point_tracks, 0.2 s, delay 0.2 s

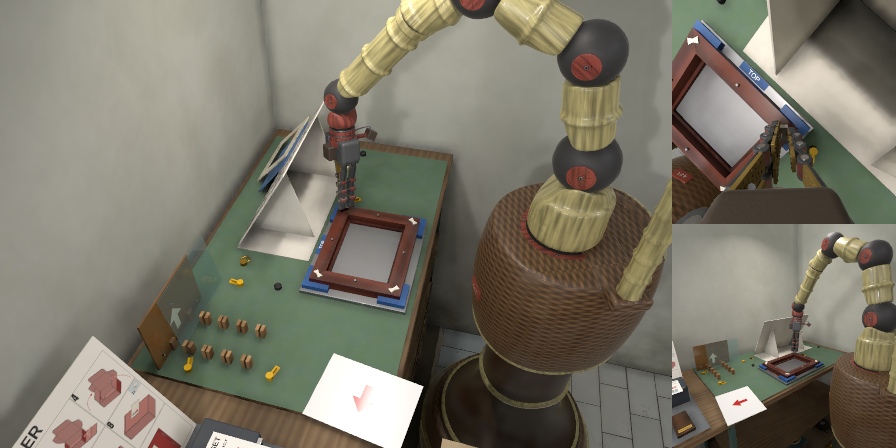R 21 -65 1448, 3 84 55, -48 -46 74, 10. Base. Camera 1035, -3 -72 -69
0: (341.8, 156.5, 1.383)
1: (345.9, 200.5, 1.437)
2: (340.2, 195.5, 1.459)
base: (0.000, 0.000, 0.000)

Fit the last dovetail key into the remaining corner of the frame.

0: (342.5, 158.2, 1.387)
1: (345.6, 201.4, 1.444)
2: (341.7, 198.1, 1.459)
